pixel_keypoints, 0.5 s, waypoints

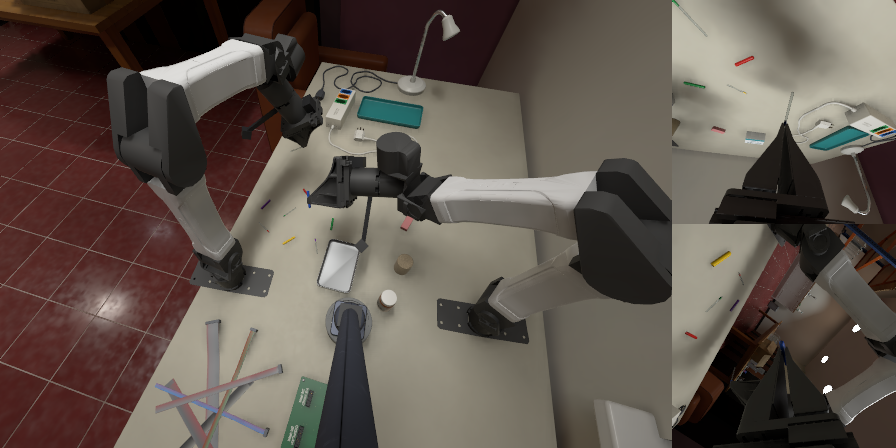R -50 -50 563, -95 -8 29, -30 26 -92, 5. L -88 -213 691, 45 34 82, -3 -92 40, 2. Camera 1388, 0 -49 -87

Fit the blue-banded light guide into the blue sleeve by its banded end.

R530469500477463495475466505 L414343400459371394461375394
